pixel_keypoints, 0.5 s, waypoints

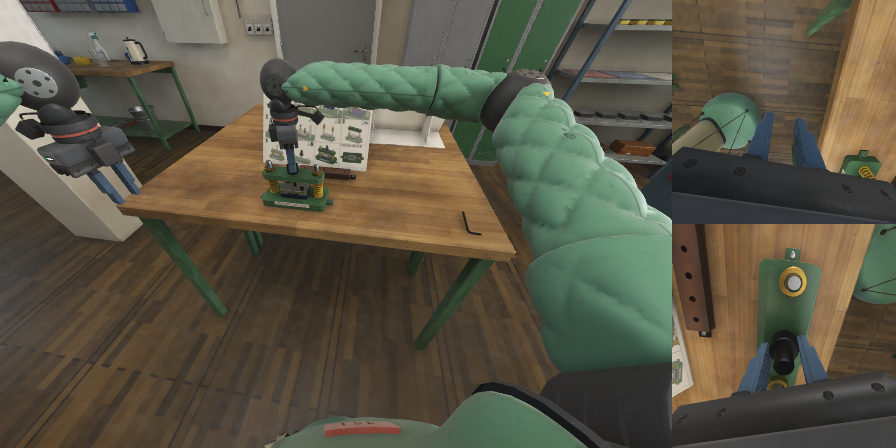R -129 -174 656, 0 73 69, 19 68 -71, 34. L -450 -66 478, 0 73 69, 30 -65 69, 26. Camera 1313, 0 -73 -69

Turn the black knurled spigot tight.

R448342489454398501456415479 L246370500299444500279462500
